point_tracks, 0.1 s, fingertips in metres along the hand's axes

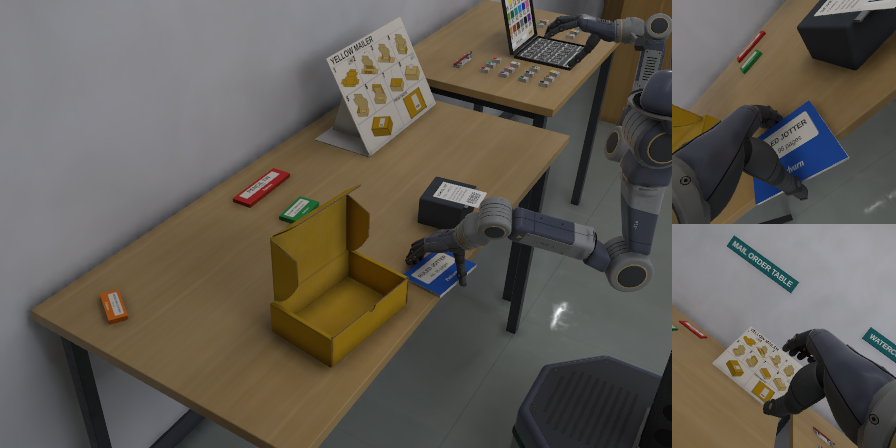R 591 -462 1940, -69 48 54, -68 -68 -25, 83, tips 15 -2 124, 21 96 126, 4 96 125, -12 97 122, -27 93 108. L 237 104 1674, -3 81 58, 75 41 -52, 96, tips 15 13 123, 22 -108 122, 4 -108 122, -13 -115 118, -30 -108 100. Base. Camera 1040, 1 -82 -57
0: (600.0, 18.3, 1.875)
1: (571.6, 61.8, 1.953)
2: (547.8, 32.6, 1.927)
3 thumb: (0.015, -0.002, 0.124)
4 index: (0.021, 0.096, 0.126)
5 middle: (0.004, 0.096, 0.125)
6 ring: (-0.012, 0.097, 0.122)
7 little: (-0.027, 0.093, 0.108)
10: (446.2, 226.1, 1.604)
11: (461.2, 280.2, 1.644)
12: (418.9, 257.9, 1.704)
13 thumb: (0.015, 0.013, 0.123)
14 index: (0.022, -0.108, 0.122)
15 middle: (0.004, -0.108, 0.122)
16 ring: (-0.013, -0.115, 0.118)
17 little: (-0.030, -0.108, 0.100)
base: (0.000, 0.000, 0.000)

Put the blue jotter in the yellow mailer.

0: (600.0, 18.4, 1.874)
1: (571.6, 61.9, 1.953)
2: (547.8, 32.6, 1.926)
3 thumb: (0.015, -0.003, 0.124)
7 little: (-0.027, 0.097, 0.106)
10: (446.2, 226.3, 1.604)
11: (459.8, 279.7, 1.646)
12: (420.5, 258.9, 1.702)
13 thumb: (0.009, 0.007, 0.123)
14 index: (0.022, -0.098, 0.124)
15 middle: (0.004, -0.098, 0.123)
16 ring: (-0.013, -0.112, 0.120)
17 little: (-0.030, -0.109, 0.100)
